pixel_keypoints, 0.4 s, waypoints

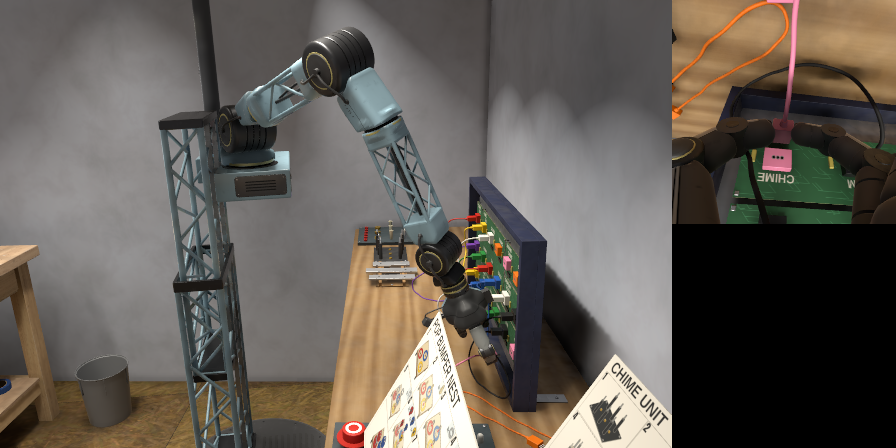R 352 303 1251, 45 86 23, 1 -26 97, 14, tips 0 -20 158, 30 121 160, 0 17 159, -30 121 159. Base. Camera 753, -5 -96 -28

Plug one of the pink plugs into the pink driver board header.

R636623496656690502655684491t500510495i500500500m500486492r500500500 B500500500
